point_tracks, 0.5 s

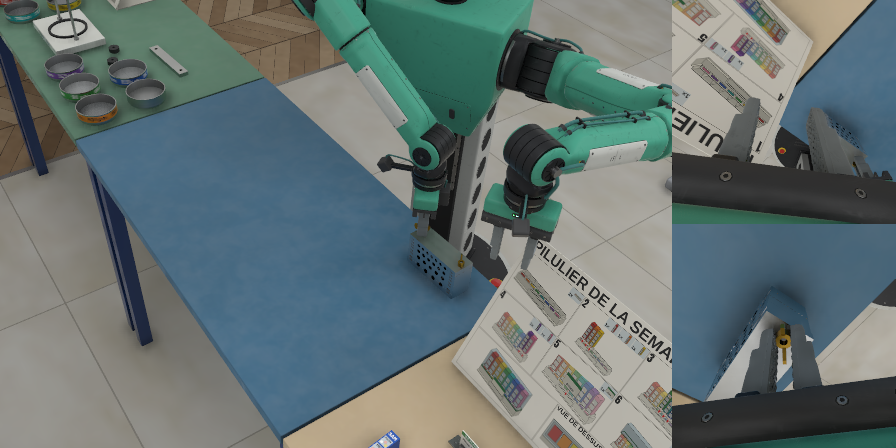R 181 6 1614, -1 74 67, 17 -66 73, 12. L 286 52 1265, -2 73 68, -90 -31 31, 41. Camera 1187, 1 -74 -68
0: (427.2, 181.5, 1.534)
1: (421.1, 231.2, 1.603)
2: (422.4, 220.9, 1.626)
10: (523.2, 199.5, 1.183)
11: (491.9, 248.6, 1.274)
12: (527.8, 260.7, 1.255)

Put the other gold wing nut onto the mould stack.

0: (426.9, 181.6, 1.533)
1: (419.9, 235.8, 1.592)
2: (423.1, 216.5, 1.636)
10: (523.0, 199.7, 1.183)
11: (491.8, 248.8, 1.274)
12: (527.7, 260.9, 1.255)
